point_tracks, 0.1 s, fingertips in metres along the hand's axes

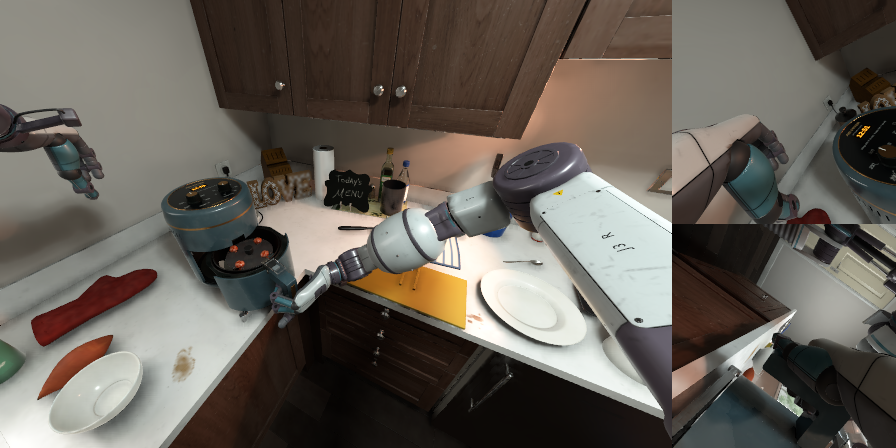R -185 181 626, -98 -12 18, -22 63 -74, 0, tips 85 119 95, 31 57 106, 9 42 98. L -549 -95 501, -13 66 74, 51 69 -52, 49, tips 22 -23 153, 30 -93 154, 6 -93 154. Base. Head 0 36. Camera 1547, 0 -81 -59
0: (309.7, 295.7, 0.604)
1: (270.3, 284.8, 0.633)
2: (267.2, 290.9, 0.618)
3 thumb: (0.085, 0.119, 0.095)
4 index: (0.031, 0.057, 0.106)
5 middle: (0.009, 0.042, 0.098)
10: (45.2, 128.5, 0.412)
11: (88.5, 190.1, 0.483)
12: (90.3, 171.8, 0.519)
13 thumb: (0.022, -0.023, 0.153)
14 index: (0.030, -0.093, 0.154)
15 middle: (0.006, -0.093, 0.154)
base: (0.000, 0.000, 0.000)
head: (0.001, 0.628)

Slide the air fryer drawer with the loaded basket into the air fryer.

0: (298.9, 287.6, 0.627)
1: (260.9, 276.4, 0.653)
2: (257.7, 282.3, 0.638)
3 thumb: (0.088, 0.115, 0.099)
4 index: (0.031, 0.057, 0.104)
5 middle: (0.008, 0.044, 0.084)
10: (43.6, 128.4, 0.411)
11: (87.5, 190.0, 0.482)
12: (89.4, 171.7, 0.518)
15 middle: (0.006, -0.093, 0.155)
base: (0.001, 0.001, 0.000)
